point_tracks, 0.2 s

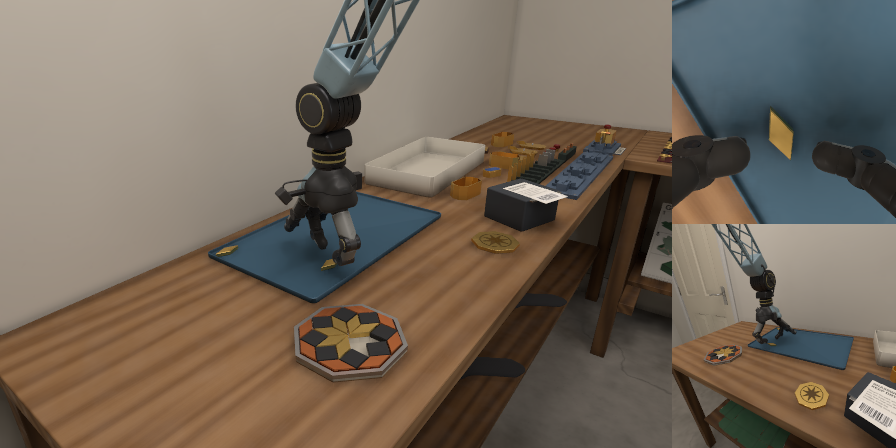R -12 55 894, 0 90 43, -48 -38 79, 44, tips 0 -36 157, 30 123 158, 0 31 160, -30 123 158. Camera 445, -2 -91 -41
0: (328.3, 193.4, 0.842)
1: (336.8, 259.1, 0.869)
2: (321.4, 244.8, 0.920)
3: (0.000, -0.036, 0.157)
4: (0.030, 0.123, 0.158)
5: (0.000, 0.031, 0.160)
6: (-0.030, 0.123, 0.158)

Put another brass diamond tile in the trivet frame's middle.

0: (328.3, 194.6, 0.843)
1: (335.9, 259.3, 0.873)
2: (322.2, 246.5, 0.918)
3: (0.000, -0.033, 0.158)
4: (0.030, 0.125, 0.157)
5: (0.000, 0.026, 0.159)
6: (-0.030, 0.125, 0.157)
